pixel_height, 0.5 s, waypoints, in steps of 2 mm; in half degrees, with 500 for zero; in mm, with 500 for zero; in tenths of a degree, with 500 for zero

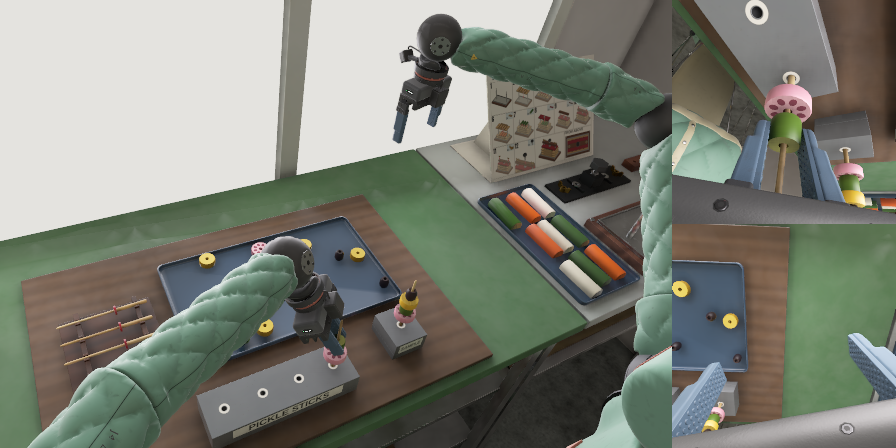R 253 611 1000, 0 100 0, 73 0 69, 110. L 100 798 555, 50 86 -7, 14 0 99, 26. Base. Camera 1809, 8 67 73, 99 -12 0

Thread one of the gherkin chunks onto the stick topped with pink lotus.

R415127599 L336344499500500500498 B500500500
